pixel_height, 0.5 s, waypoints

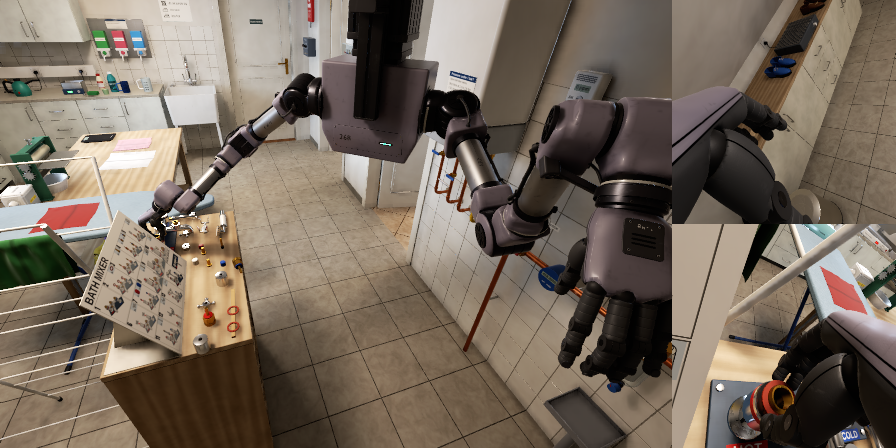R -671 742 973, 0 100 0, -98 0 19, 31, tips 15 22 124, 22 67 125, 5 69 125, -12 42 58, -28 39 52. L 288 301 248, 0 100 0, 39 0 92, 96, tips 15 12 123, 26 -105 124, 5 -106 125, -16 -106 122, -40 -102 103. Base. Camera 831, 1 57 82, 100 -3 0

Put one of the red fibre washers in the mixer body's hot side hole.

R155235090500500500502t500499500i500501500m500501500r500500500l500500500 L569319530 B500500500
